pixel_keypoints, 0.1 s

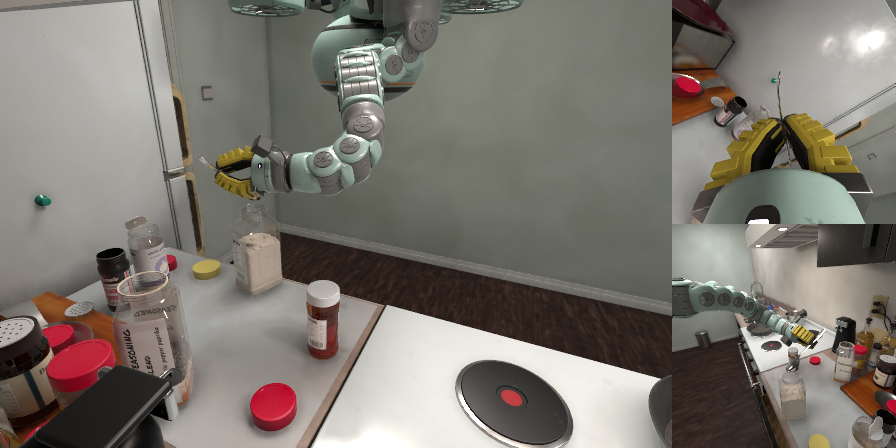R -196 -91 619, -98 -3 19, 6 -98 17, 1. Camera 450, 2 -92 -39

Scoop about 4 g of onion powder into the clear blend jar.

R453422506388427505389415504
